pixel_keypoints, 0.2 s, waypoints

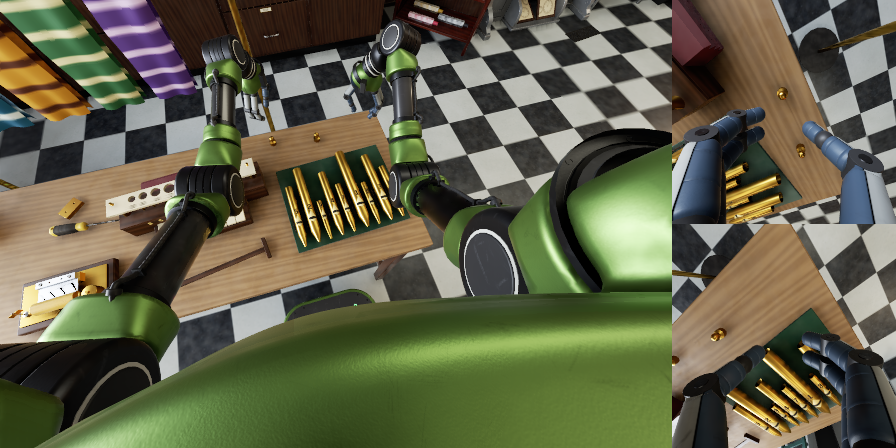R 86 -368 828, 0 38 93, 96 27 -11, 39, tips 0 -29 145, 12 27 147, -12 27 147. L -239 -372 833, 0 37 93, 29 -89 36, 40, tips 0 29 146, 12 -28 147, -12 -28 147. Base. Head -16 68. Camera 802, 0 -37 -93

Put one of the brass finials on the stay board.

R529290532515334529534341527t500500500i500501500m500501500 L418290532430329525425345530t500501499i500501500m500501500 B500500500
